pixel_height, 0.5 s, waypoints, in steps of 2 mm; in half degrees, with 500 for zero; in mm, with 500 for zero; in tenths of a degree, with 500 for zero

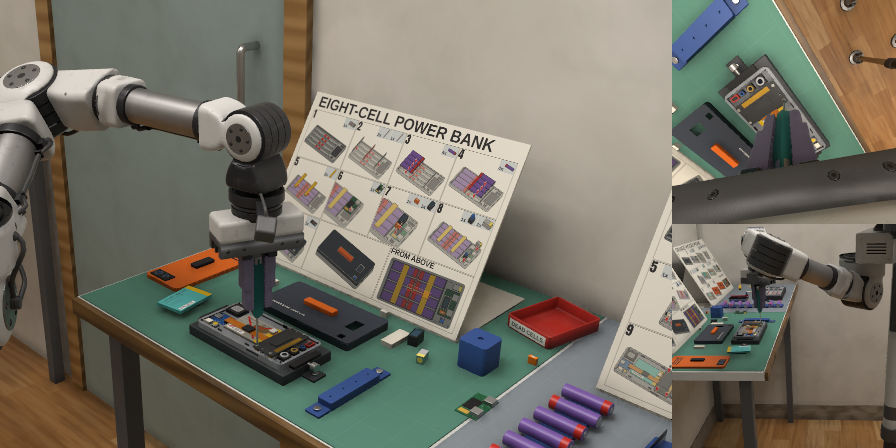R -86 515 993, 0 100 0, -91 0 -42, 14. Base. Camera 1466, 1 38 92, 100 -3 0

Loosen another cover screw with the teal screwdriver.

R256292479500567500486 B500500500
